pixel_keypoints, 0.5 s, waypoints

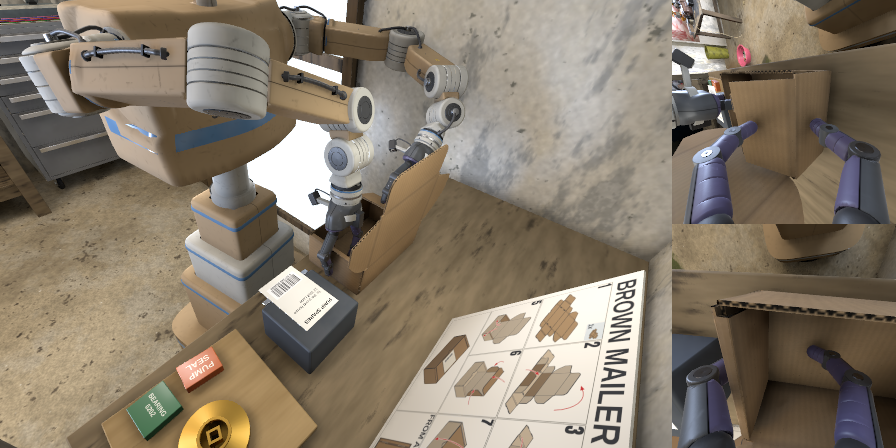R 10 78 668, -5 85 53, 63 -38 68, 57, tips 0 -38 146, 0 35 146. L 128 -50 733, -52 85 5, 42 21 88, 62, tips 0 39 146, 0 -39 146. Base. Camera 1357, 7 -75 -65

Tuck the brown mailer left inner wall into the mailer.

R507484510493567515510548498t500508500i500496502 L581401501557472490550464524t500483500i500514500 B500500500
